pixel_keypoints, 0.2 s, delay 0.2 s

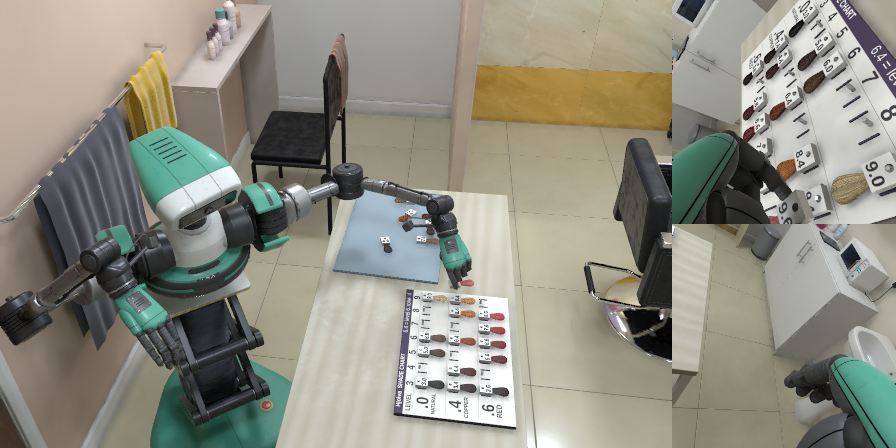R -361 245 1368, 3 80 60, 78 36 -51, 96, tips 15 -12 123, 21 106 124, 4 106 125, -13 107 122, -28 104 102. L 334 162 1881, 25 75 61, -10 -61 79, 10, tips 15 -29 124, 16 -65 125, 7 -44 63, -10 -43 56, -22 -42 51. Base. Camera 2191, -2 -79 -61

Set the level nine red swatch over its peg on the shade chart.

R313613500307657500343695500t500500500 L634549497641593492641600496t501487496i501512497m500500501r499500501l500500500 B500500500
